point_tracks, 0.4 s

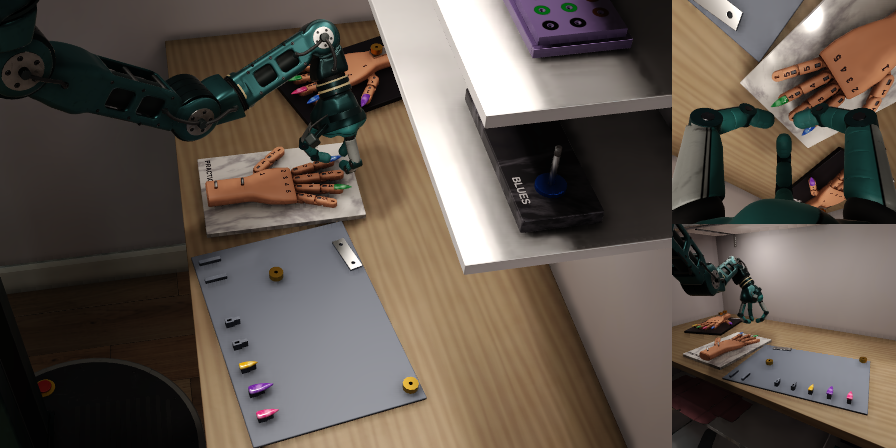R 4 -116 1916, 0 70 72, -51 -62 60, 25, tips 0 -21 137, 18 10 136, -18 10 137. Base. Camera 1389, 0 -70 -72
0: (337.2, 110.7, 1.830)
1: (343.0, 167.8, 1.902)
2: (330.8, 153.7, 1.929)
3: (0.000, -0.021, 0.137)
4: (0.018, 0.010, 0.136)
5: (-0.018, 0.010, 0.137)
base: (0.000, 0.000, 0.000)

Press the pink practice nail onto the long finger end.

0: (337.1, 94.5, 1.804)
1: (343.0, 153.0, 1.876)
2: (330.6, 139.0, 1.903)
4: (0.018, 0.010, 0.137)
